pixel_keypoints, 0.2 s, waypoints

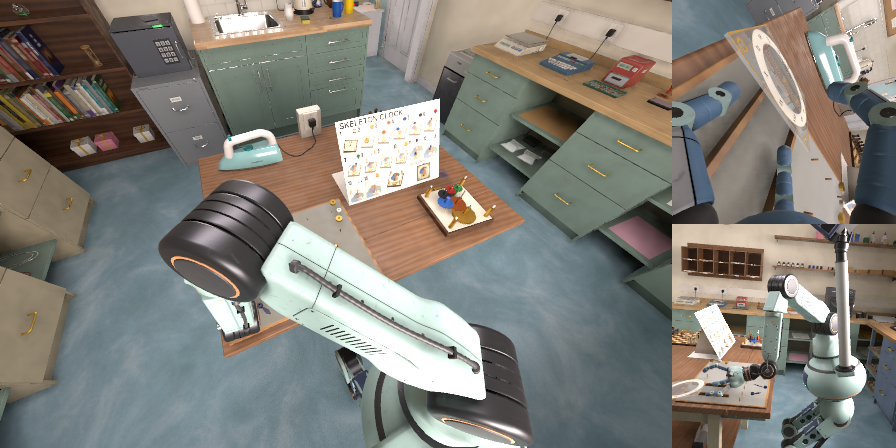R -313 85 695, -39 -53 75, 72 -68 -10, 92, tips 0 -54 146, 47 27 146, -47 27 146. Base. Head -24 55. Camera 679, 0 -57 -82

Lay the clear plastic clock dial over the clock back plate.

R401578504386557505412518503t500500500i500500500m500500500 B500500500 E501500
